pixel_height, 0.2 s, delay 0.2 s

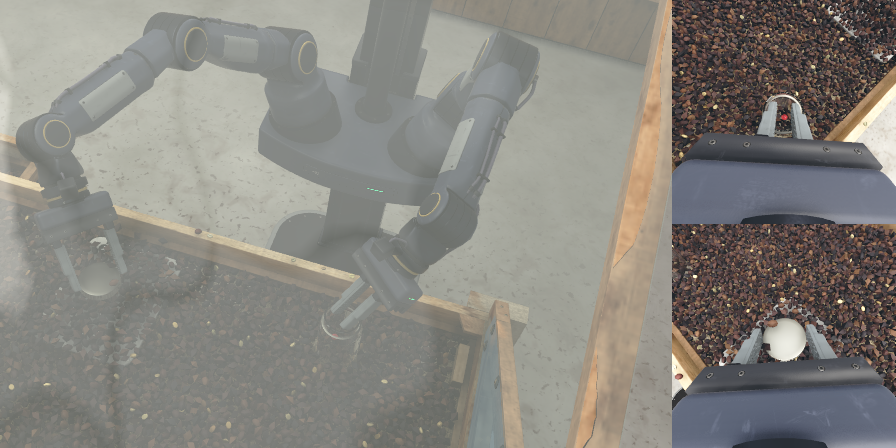R -251 1013 692, 39 69 -61, -84 0 -54, 63. L 136 1005 643, -59 74 -32, -48 0 88, 20. Camera 1113, 9 77 63, 99 -12 0

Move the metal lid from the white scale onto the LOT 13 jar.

R097274100500500500488 L346309119496500507500
